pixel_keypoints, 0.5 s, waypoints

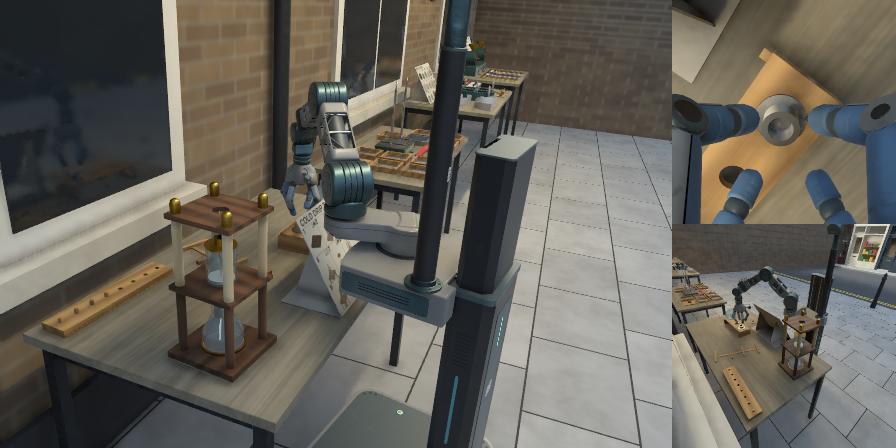R -123 -56 1890, -6 92 38, -86 -24 45, 58, tips 0 -38 158, 38 0 157, 0 39 157, -38 0 157. Base. Camera 835, 6 -92 -39

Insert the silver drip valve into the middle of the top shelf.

R466427504474480504455473504t500500500i500500500m500500500r500500500 B500500500
